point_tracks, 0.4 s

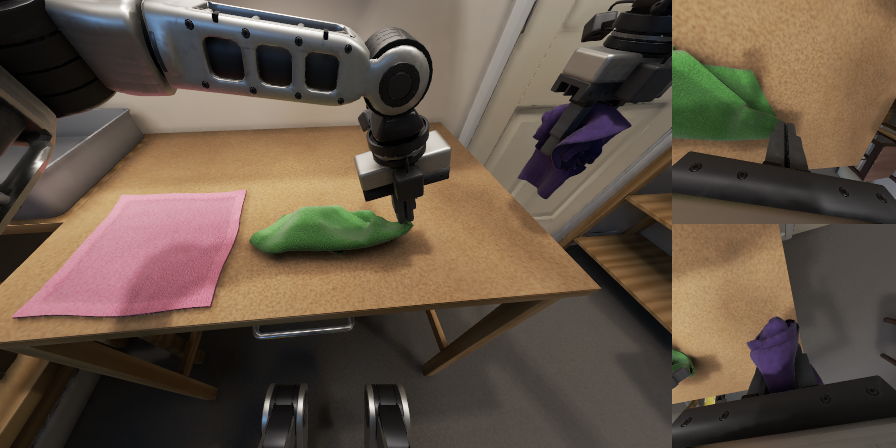R 352 -121 348, 1 69 73, 100 -7 6, 23. L 113 -17 368, 29 61 74, 95 -26 -16, 2. Base. Head 0 47. Camera 422, 0 -68 -73
0: (635.7, 48.7, 0.261)
1: (548.1, 146.0, 0.347)
2: (573.9, 144.5, 0.350)
10: (397.6, 151.0, 0.279)
11: (410.4, 211.1, 0.366)
12: (396.8, 214.7, 0.370)
base: (0.000, 0.000, 0.000)
head: (0.000, 0.820)

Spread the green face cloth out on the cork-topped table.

0: (635.8, 48.7, 0.261)
1: (549.0, 146.0, 0.347)
2: (573.0, 144.5, 0.350)
10: (419.1, 176.8, 0.304)
11: (442.8, 223.5, 0.383)
12: (411.1, 233.4, 0.394)
